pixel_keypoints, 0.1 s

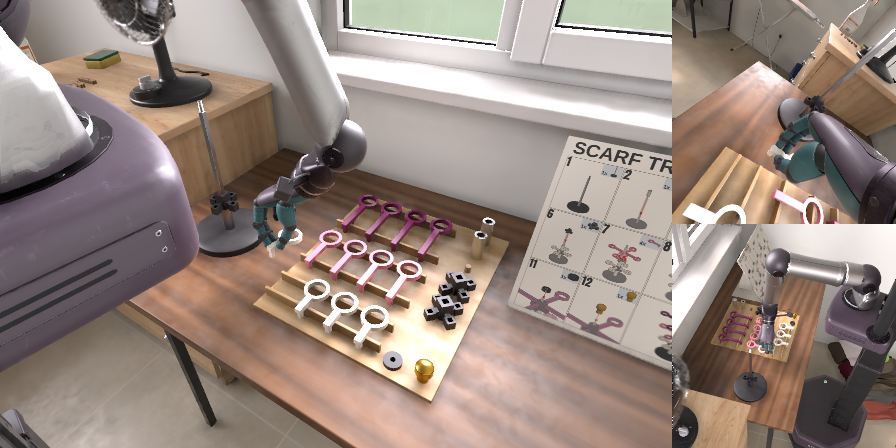R -108 31 740, -5 85 53, -85 -32 42, 8, tips 16 38 123, 23 61 125, 7 60 125, -10 43 56, -22 42 51. Base. Camera 563, -3 -79 -61

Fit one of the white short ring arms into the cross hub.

R434390570437481561429476555t501509497i500496498m500495498r500500500l500500500 B500500500
